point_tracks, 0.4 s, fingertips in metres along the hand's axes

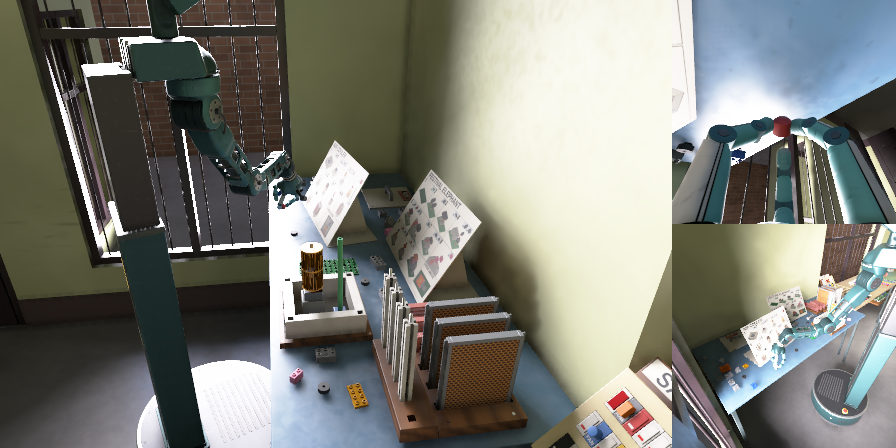R -225 -83 1900, -34 65 68, -91 -7 -40, 31, tips 0 -22 153, 15 8 153, -28 16 152. Base. Camera 1565, -1 -90 -44
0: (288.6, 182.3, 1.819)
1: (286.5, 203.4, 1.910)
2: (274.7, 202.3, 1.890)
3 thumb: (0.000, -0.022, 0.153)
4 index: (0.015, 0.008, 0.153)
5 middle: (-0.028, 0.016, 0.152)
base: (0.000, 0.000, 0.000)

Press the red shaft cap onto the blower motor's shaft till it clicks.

0: (286.2, 178.8, 1.829)
1: (287.3, 203.5, 1.904)
2: (278.7, 203.6, 1.892)
3 thumb: (0.000, -0.016, 0.151)
4 index: (0.008, 0.005, 0.151)
5 middle: (-0.028, 0.017, 0.152)
